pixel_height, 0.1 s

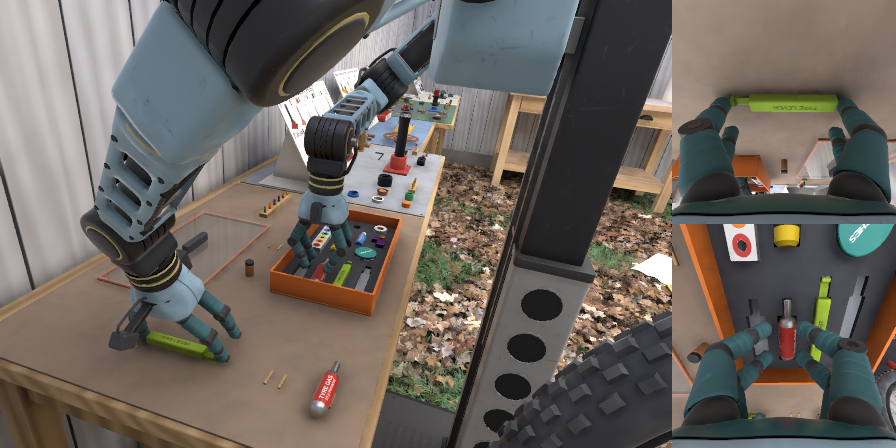R 1 375 651, -1 100 -2, 96 0 -28, 25, tips 18 -20 131, 19 21 131, -19 20 131, -19 -21 131. L -178 402 466, 10 93 35, -96 0 27, 109, tips 19 62 131, 19 -63 131, -19 -62 132, -19 62 131. Base. Camera 422, 3 42 91, 100 -8 0

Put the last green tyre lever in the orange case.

R306229088497511501501t500499500i500500500m500501500r500500500 L188331021500500500498t500501500i500499500m500504500r500495500 B500500500
